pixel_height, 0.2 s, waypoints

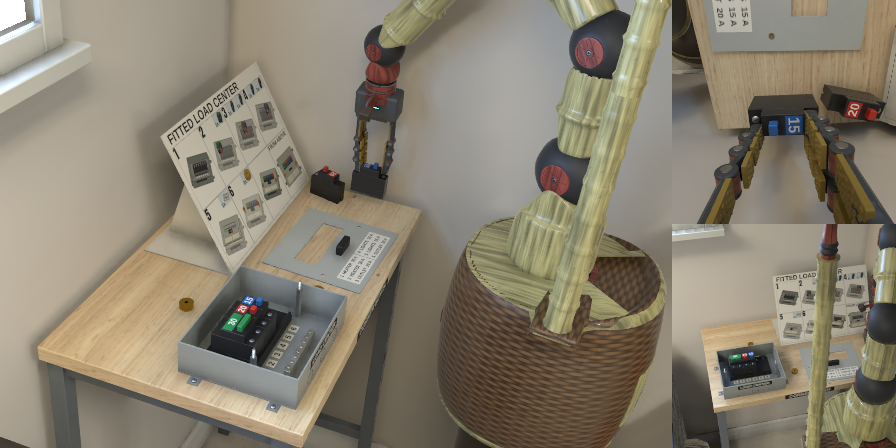R 164 858 1628, 4 99 11, -94 0 35, 43. Camera 975, 5 53 84, 100 -10 0

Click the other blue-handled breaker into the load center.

R367152157500500500491
